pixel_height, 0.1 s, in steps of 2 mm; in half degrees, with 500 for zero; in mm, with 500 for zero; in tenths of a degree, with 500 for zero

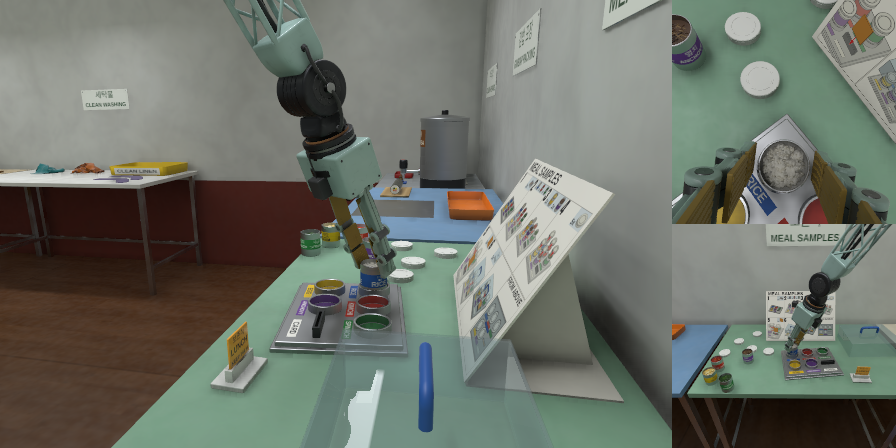R 65 269 818, 31 92 24, 62 0 -79, 62. Base. Camera 1205, 0 23 97, 100 2 0

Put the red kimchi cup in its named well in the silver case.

R371242484500500500500 B500500500
